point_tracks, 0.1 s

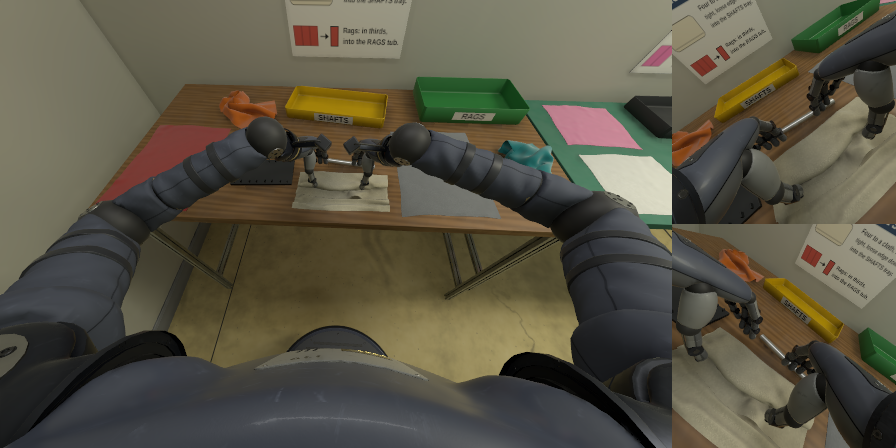R 65 -140 619, -20 49 85, -15 -87 46, 70, tips 15 5 125, 21 89 126, 4 89 126, -13 90 122, -28 91 109. L -47 -147 622, 20 51 84, -26 85 -46, 70, tips 15 -4 124, 21 -89 125, 4 -89 125, -12 -90 122, -28 -92 108. Base. Head 3 58. Camera 1351, 0 -53 -85
0: (373.4, 136.8, 0.517)
1: (361.8, 185.1, 0.598)
2: (355.2, 160.1, 0.639)
3: (0.015, 0.005, 0.125)
4: (0.021, 0.089, 0.126)
5: (0.004, 0.089, 0.126)
6: (-0.013, 0.090, 0.122)
7: (-0.028, 0.091, 0.109)
10: (304.2, 133.7, 0.522)
11: (313.1, 182.6, 0.602)
12: (322.6, 158.5, 0.643)
13: (0.015, -0.004, 0.124)
14: (0.021, -0.089, 0.125)
15: (0.004, -0.089, 0.125)
16: (-0.012, -0.090, 0.122)
17: (-0.028, -0.092, 0.108)
base: (0.000, 0.000, 0.000)
head: (0.052, 1.013)

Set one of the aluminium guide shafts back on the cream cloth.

0: (376.8, 131.3, 0.499)
1: (364.4, 181.8, 0.580)
2: (357.4, 156.3, 0.622)
3: (0.015, 0.004, 0.125)
4: (0.021, 0.090, 0.126)
5: (0.004, 0.090, 0.126)
10: (301.2, 128.2, 0.506)
11: (310.8, 179.3, 0.585)
12: (320.7, 154.7, 0.626)
14: (0.021, -0.090, 0.125)
15: (0.004, -0.090, 0.125)
